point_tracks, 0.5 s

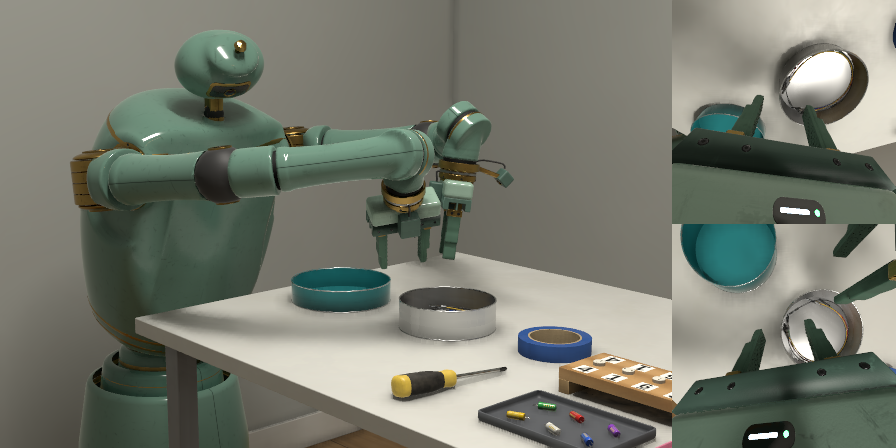R 109 54 1839, 3 76 64, 97 -17 15, 56. L 191 44 1919, -12 99 12, -1 12 -99, 56. Camera 524, -1 -98 -19
0: (402.3, 198.7, 1.762)
1: (379.4, 259.6, 1.834)
2: (423.7, 251.7, 1.845)
10: (456.0, 179.1, 1.905)
11: (448.6, 251.7, 1.882)
12: (444.7, 245.4, 1.957)

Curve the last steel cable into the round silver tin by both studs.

0: (377.1, 186.5, 1.768)
1: (345.3, 253.0, 1.815)
2: (387.0, 244.1, 1.852)
10: (459.4, 167.0, 1.951)
11: (445.2, 237.6, 1.936)
12: (455.9, 230.9, 2.010)
